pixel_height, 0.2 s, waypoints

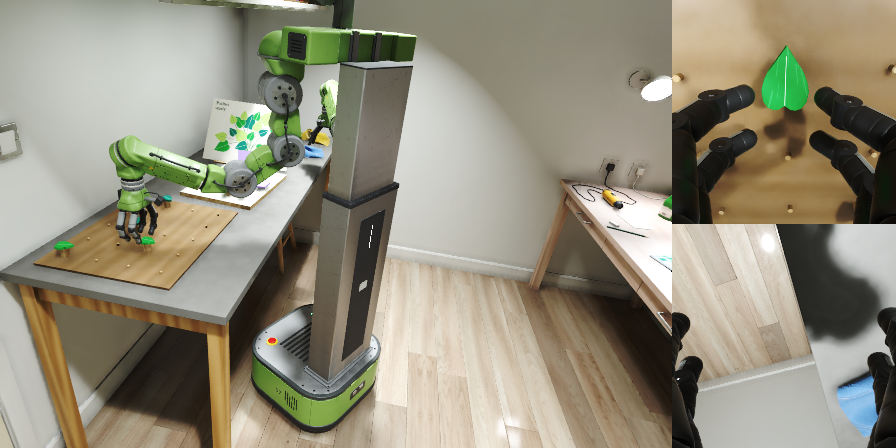R 5 578 1938, 0 100 0, -90 0 44, 126, tips 18 -74 147, 18 74 147, -18 74 147, -18 -74 147. L -523 653 1099, 0 100 0, -23 0 -97, 41, tips 18 28 147, 18 -28 147, -18 -28 147, -18 28 147. Base. Camera 714, 5 45 89, 100 -10 0

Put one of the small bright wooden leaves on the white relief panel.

R324144135500500499500 L139236050500499500491t500496500i500504500m500505500r500497500 B500500500
